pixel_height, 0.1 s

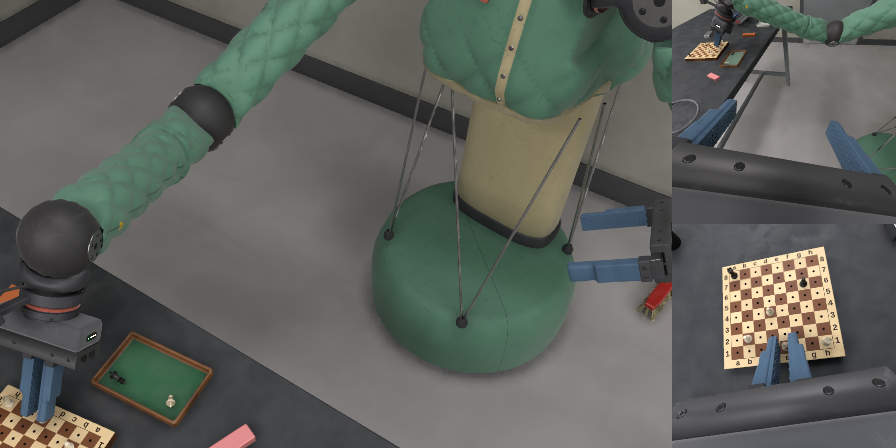R -349 763 394, -20 79 -58, -94 0 33, 11. L 293 629 531, -87 43 25, 40 29 87, 110. Camera 804, 0 74 67, 100 0 0

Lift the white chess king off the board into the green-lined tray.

R037406040500500500497 L585244175500500500500
